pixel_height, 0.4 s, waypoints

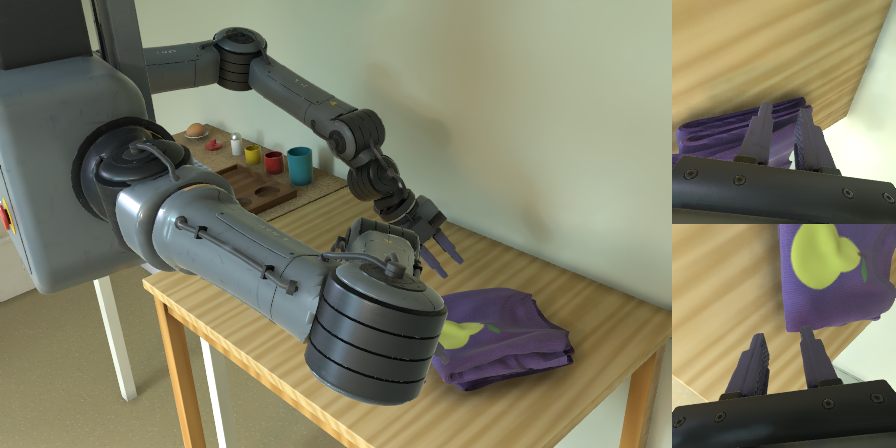R 95 692 845, 43 85 29, 79 -51 33, 35. L 159 691 1114, 60 80 -7, 77 -55 32, 26. Base. Camera 777, -3 47 88, 100 5 0

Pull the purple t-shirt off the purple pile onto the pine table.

R428362085501502499501 L425268090508498496503 B500500500
